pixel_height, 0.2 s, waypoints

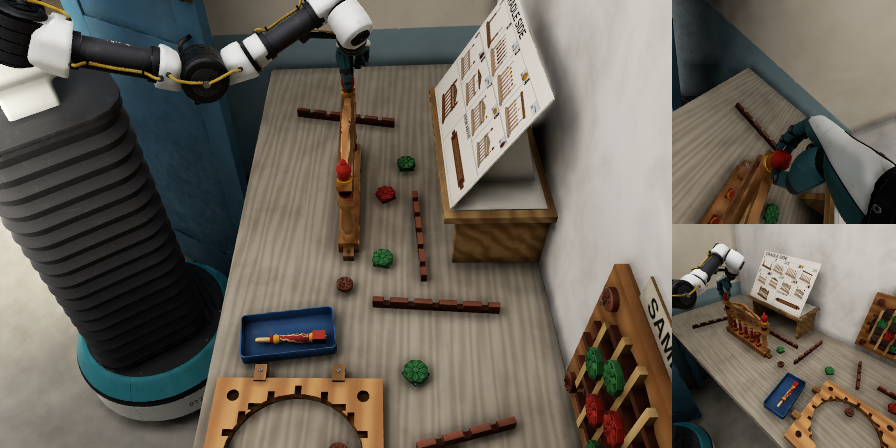R -23 780 1195, 0 100 0, -1 0 100, 27, tips 15 25 125, 24 66 126, 6 67 125, -10 40 66, -22 39 60. Base. Camera 1024, -5 73 68, 100 6 0

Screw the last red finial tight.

R346079244499538499485t501508498i499498499m500497499r500500498l500500498 B500500500
